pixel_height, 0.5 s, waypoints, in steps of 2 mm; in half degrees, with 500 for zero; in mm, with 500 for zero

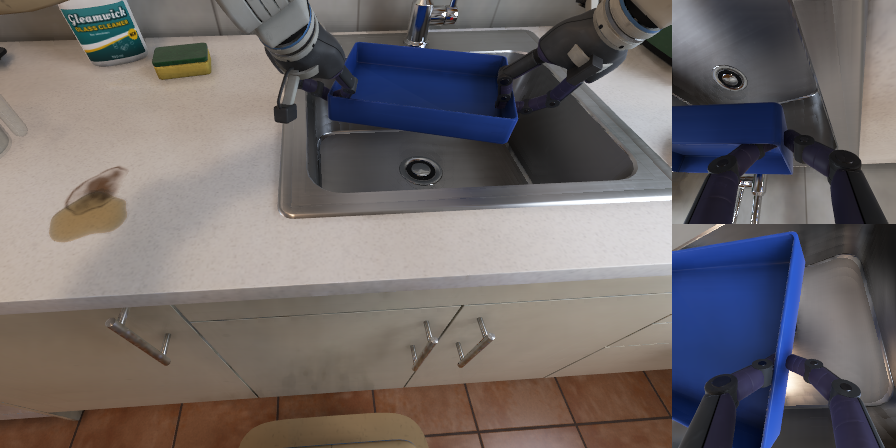R 256 274 442, -26 86 43, 93 34 -13, 0, tips 0 -7 145, 0 8 146. L -8 266 455, 25 78 57, -94 7 32, 0, tips 0 6 145, 0 -8 146. Camera 1221, 0 79 62, 100 0 0

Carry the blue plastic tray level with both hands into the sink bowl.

R510149426500501500500t500523486i500467479 L358141429501501500500t500477486i500534478
